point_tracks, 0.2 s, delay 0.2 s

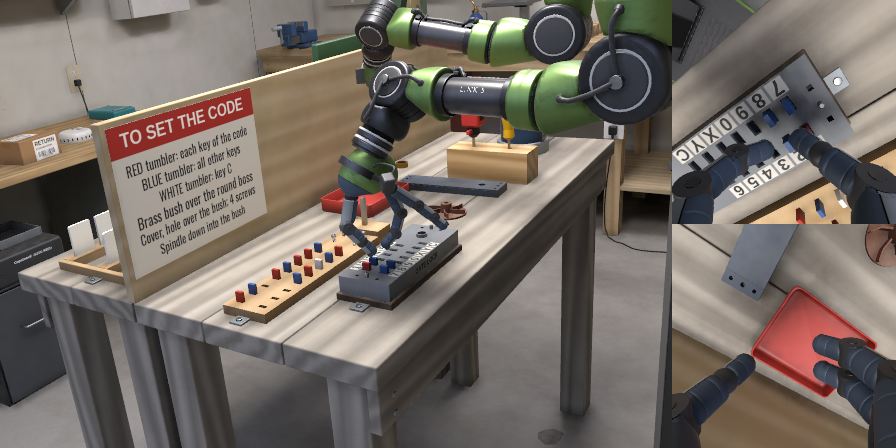R 99 -205 1523, 10 93 34, 7 34 -94, 45, tips 0 -31 145, 12 30 146, -12 30 146. L 66 32 1094, 17 94 29, -95 23 -20, 55, tips 0 14 145, 12 -103 128, -12 -15 144. Base. Camera 490, -10 -93 -34
0: (376.7, 71.4, 1.482)
1: (379.0, 124.6, 1.553)
2: (382.9, 130.9, 1.493)
3: (0.000, -0.031, 0.145)
4: (0.012, 0.030, 0.146)
5: (-0.012, 0.030, 0.146)
10: (366.0, 169.1, 1.059)
11: (354.9, 249.8, 1.087)
12: (400.8, 238.3, 1.102)
13: (0.000, 0.014, 0.145)
14: (0.012, -0.103, 0.128)
15: (-0.012, -0.015, 0.144)
base: (0.000, 0.000, 0.000)

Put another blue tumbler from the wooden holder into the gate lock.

0: (376.4, 71.7, 1.483)
1: (378.7, 124.8, 1.555)
2: (382.7, 131.2, 1.494)
3: (0.000, -0.032, 0.145)
4: (0.012, 0.031, 0.146)
5: (-0.012, 0.031, 0.146)
10: (300.3, 165.4, 1.104)
11: (292.2, 242.8, 1.132)
12: (335.4, 232.2, 1.146)
13: (0.000, 0.011, 0.146)
15: (-0.012, -0.014, 0.146)
